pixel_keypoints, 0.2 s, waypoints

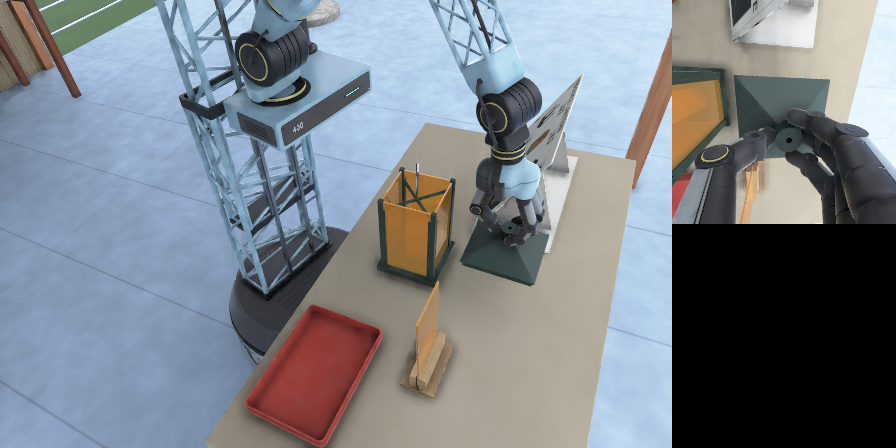R 353 7 1024, 20 75 63, 86 17 -48, 30, tips 0 -22 175, 30 12 175, 0 31 180, -30 13 175. Camera 927, -10 -73 -68

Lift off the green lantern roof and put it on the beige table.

R666465537658527530675533537t500515495i500500500m500475492r500500500
